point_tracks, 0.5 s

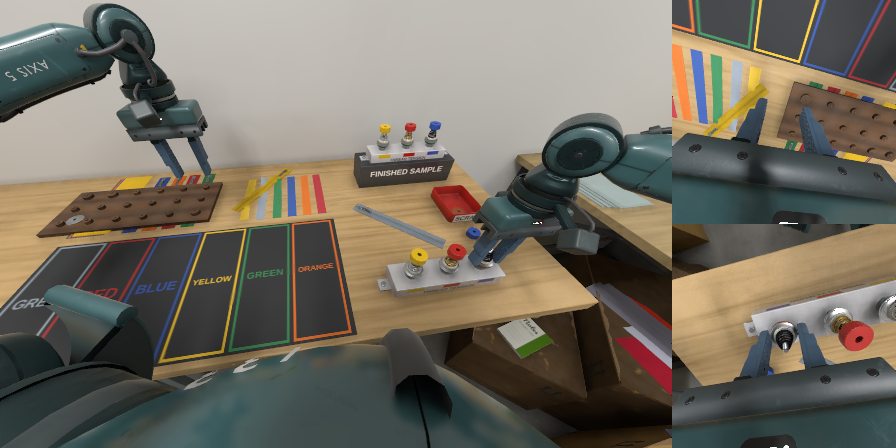R 274 58 406, -6 72 69, -99 6 -15, 34. L -290 -110 452, 1 70 71, -98 13 -12, 43. Base. Head 15 45. Camera 384, 0 -71 -71
0: (529.7, 203.6, 0.323)
1: (499.1, 254.0, 0.410)
2: (472.6, 256.5, 0.402)
10: (157.0, 104.3, 0.367)
11: (174.5, 170.2, 0.448)
12: (207.5, 167.0, 0.456)
base: (0.000, 0.000, 0.000)
head: (0.261, 0.785)

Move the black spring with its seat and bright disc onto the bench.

0: (532.1, 200.6, 0.319)
1: (492.4, 252.9, 0.403)
2: (482.6, 253.9, 0.400)
